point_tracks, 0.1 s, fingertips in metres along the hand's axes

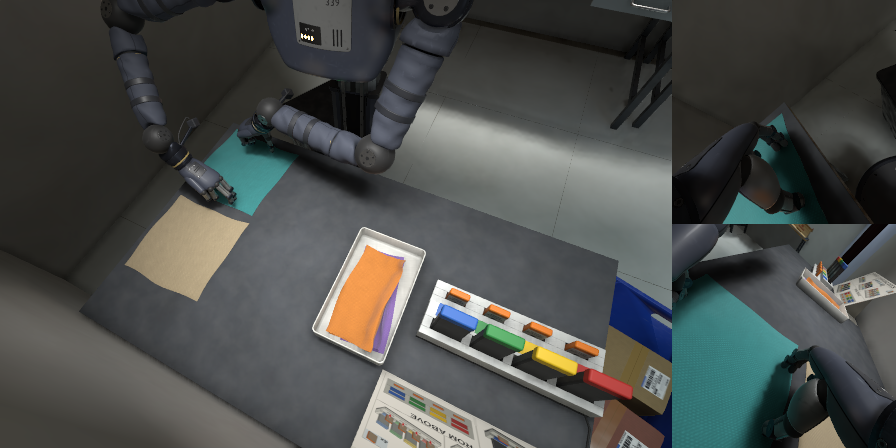R -347 -93 1072, 7 48 87, 86 41 -29, 80, tips 15 -1 124, 24 94 125, 6 94 125, -10 40 66, -21 39 60. L -243 -257 1153, 6 48 88, 86 42 -29, 70, tips 15 -4 124, 24 -89 125, 6 -89 125, -10 -40 66, -21 -39 59. Base. Camera 891, -6 -48 -88
0: (202.9, 166.9, 0.967)
1: (205.9, 185.3, 1.086)
2: (231.5, 198.3, 1.057)
3 thumb: (0.015, -0.001, 0.124)
4 index: (0.024, 0.094, 0.125)
5 middle: (0.006, 0.094, 0.125)
6 ring: (-0.010, 0.040, 0.066)
7 little: (-0.021, 0.039, 0.060)
10: (249.3, 115.2, 1.048)
11: (270.7, 148.0, 1.140)
12: (248.2, 138.0, 1.166)
13 thumb: (0.015, -0.004, 0.124)
14 index: (0.024, -0.089, 0.125)
15 middle: (0.006, -0.089, 0.125)
16 ring: (-0.010, -0.040, 0.066)
17 little: (-0.021, -0.039, 0.059)
base: (0.000, 0.000, 0.000)

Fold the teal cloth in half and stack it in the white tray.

0: (203.7, 167.5, 0.971)
1: (206.6, 185.8, 1.091)
2: (232.1, 198.7, 1.062)
10: (249.6, 116.3, 1.052)
11: (271.0, 148.8, 1.144)
12: (248.5, 138.9, 1.170)
13 thumb: (0.015, -0.004, 0.125)
15 middle: (0.006, -0.090, 0.125)
